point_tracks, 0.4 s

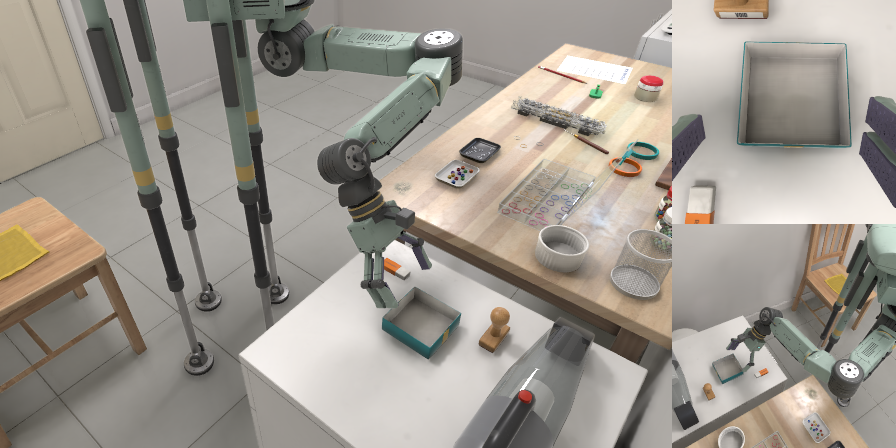R 127 108 911, 46 86 22, -65 50 -58, 110. Camera 738, -1 -77 -64
0: (376.3, 225.6, 0.884)
1: (426.4, 264.0, 0.948)
2: (384.9, 305.3, 0.873)

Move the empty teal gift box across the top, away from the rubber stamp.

0: (376.9, 232.7, 0.874)
1: (430.6, 269.7, 0.937)
2: (385.2, 315.4, 0.855)
